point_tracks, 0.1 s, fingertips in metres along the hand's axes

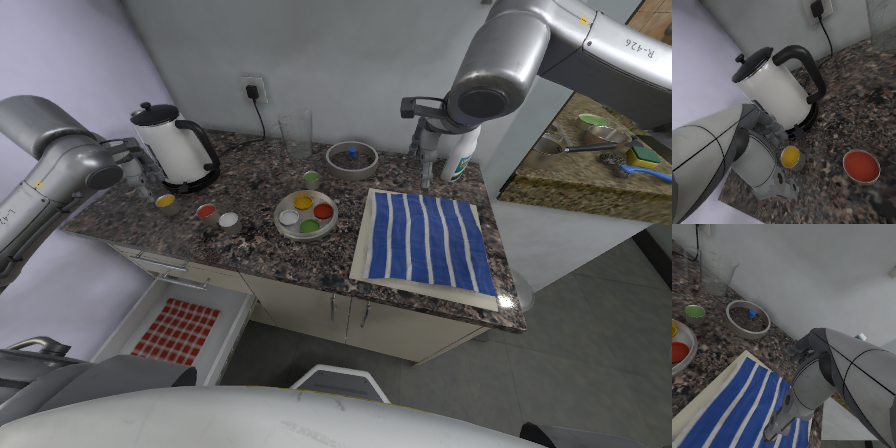R 177 -124 481, 0 64 77, 13 -77 63, 104, tips 9 -10 133, 25 112 135, 7 113 135, -11 113 131. L -457 -92 563, 0 64 77, 35 72 -60, 66, tips 12 -12 134, 25 -93 136, 6 -94 135, -11 -95 131. Base. Camera 1380, 0 -64 -77
0: (437.3, 107.6, 0.388)
1: (420.8, 184.2, 0.442)
2: (414.9, 149.3, 0.520)
3 thumb: (0.009, -0.010, 0.133)
4 index: (0.025, 0.112, 0.135)
5 middle: (0.007, 0.113, 0.135)
6 ring: (-0.011, 0.113, 0.131)
10: (117.4, 142.8, 0.470)
11: (150.9, 197.5, 0.537)
12: (155.5, 176.1, 0.589)
13 thumb: (0.012, -0.012, 0.134)
14 index: (0.025, -0.093, 0.136)
15 middle: (0.006, -0.094, 0.135)
16 ring: (-0.011, -0.095, 0.131)
base: (0.000, 0.000, 0.000)

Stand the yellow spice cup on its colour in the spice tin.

0: (436.9, 108.0, 0.390)
1: (420.4, 184.3, 0.444)
2: (414.7, 149.5, 0.522)
10: (121.2, 143.3, 0.505)
11: (153.7, 194.8, 0.572)
12: (154.4, 174.5, 0.623)
13 thumb: (0.012, -0.007, 0.134)
14 index: (0.025, -0.094, 0.136)
15 middle: (0.006, -0.095, 0.135)
